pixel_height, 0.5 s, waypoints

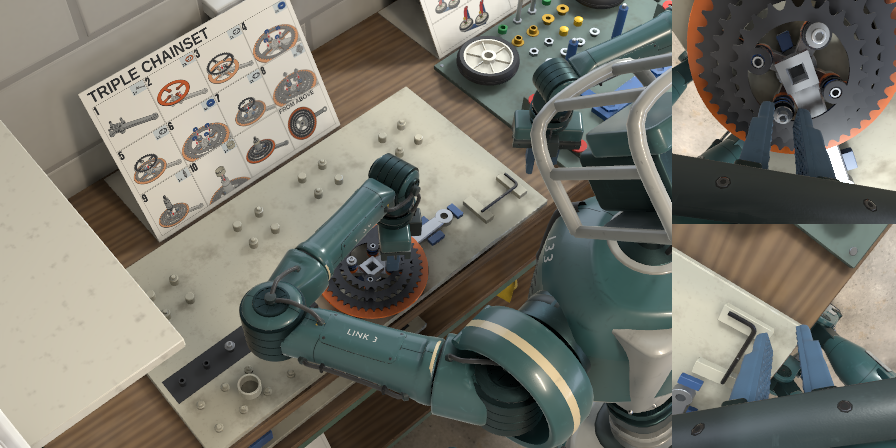R 306 1270 1029, 0 100 0, 100 0 -8, 23. L 41 1284 853, -1 100 -1, -6 1 100, 19. Base. Camera 1347, -3 81 58, 100 4 0

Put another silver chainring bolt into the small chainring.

R538165077 L391256063501363501499 B500500500
